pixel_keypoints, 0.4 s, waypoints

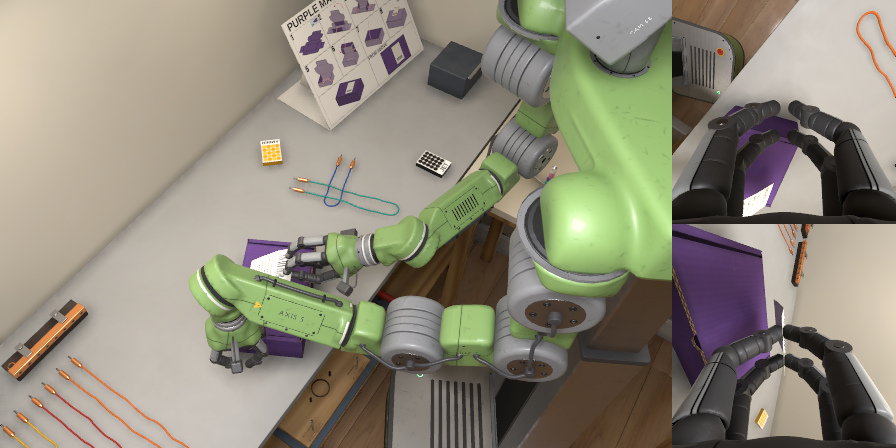R -86 79 1283, -90 19 39, -43 -56 -71, 0, tips 18 -7 145, 18 5 146, -18 6 146, -18 -6 146. L -173 239 1204, 1 58 81, -99 14 -8, 8, tips 19 12 146, 18 -12 146, -18 -12 147, -18 12 147. Base. Camera 2043, 0 -58 -81

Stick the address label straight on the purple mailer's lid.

R507547506456567508449558505t500506497i500490496m500487494r500511495 L396635509397683508415679508t500500500i500500500m500499499r500501499
